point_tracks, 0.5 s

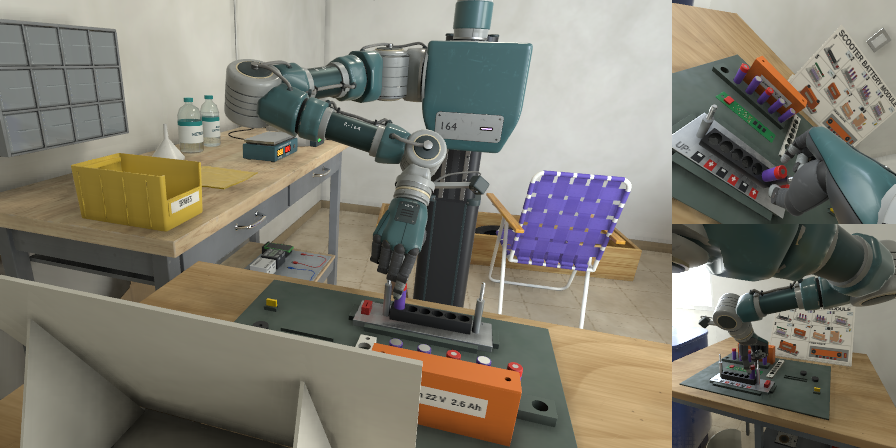R 107 100 746, -13 92 38, -29 33 -90, 20, tips 15 23 124, 15 72 125, 7 44 73, -10 41 64, -22 39 59. Base. Camera 1250, 4 -94 -35
0: (413.3, 216.4, 0.701)
1: (401.4, 278.0, 0.764)
2: (397.5, 288.9, 0.728)
3: (0.015, 0.023, 0.124)
4: (0.015, 0.072, 0.125)
5: (0.007, 0.044, 0.073)
6: (-0.010, 0.041, 0.064)
7: (-0.022, 0.039, 0.059)
base: (0.000, 0.000, 0.000)

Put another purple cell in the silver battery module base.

0: (428.7, 199.5, 0.666)
1: (414.2, 265.6, 0.729)
2: (412.5, 276.7, 0.692)
5: (0.007, 0.044, 0.074)
6: (-0.010, 0.040, 0.065)
7: (-0.021, 0.039, 0.059)
